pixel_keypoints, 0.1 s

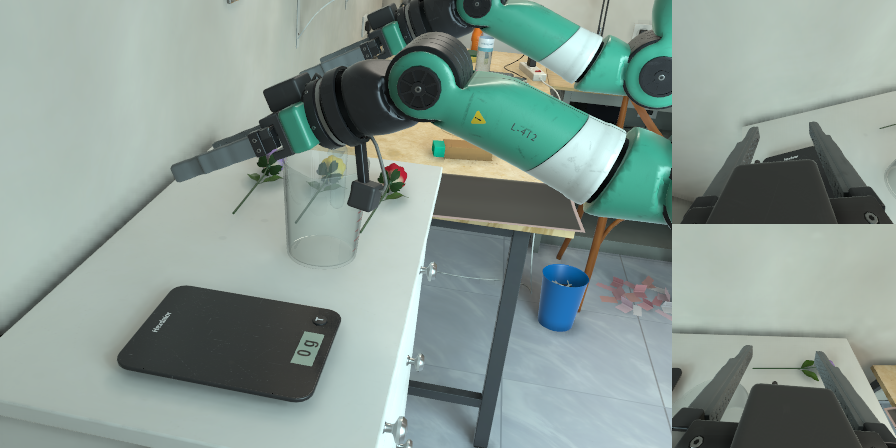R -23 -225 1009, -86 27 43, 30 -42 86, 80. L -128 -65 694, -84 23 49, 38 -38 84, 64. Camera 500, 5 -89 -45

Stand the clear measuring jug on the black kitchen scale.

R567220505482278506503255505 L510317560443345565397368585
